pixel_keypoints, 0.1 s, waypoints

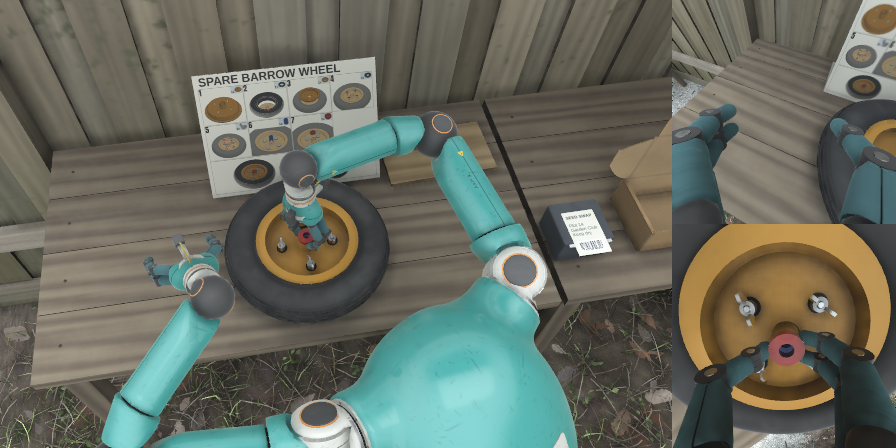R -68 26 1355, 1 55 83, 82 47 -32, 25, tips 0 -20 144, 12 23 146, -12 21 145. L -303 57 1208, -43 -27 86, 85 -42 30, 105, tips 0 62 145, 12 -60 147, -12 -60 147. Base. Camera 1246, 1 -55 -84

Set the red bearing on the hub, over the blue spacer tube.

R465469500463511499475521502t500536480i500468487m500470487 L360572501376520501315563500t500500500i500499500m500500500 B500500500
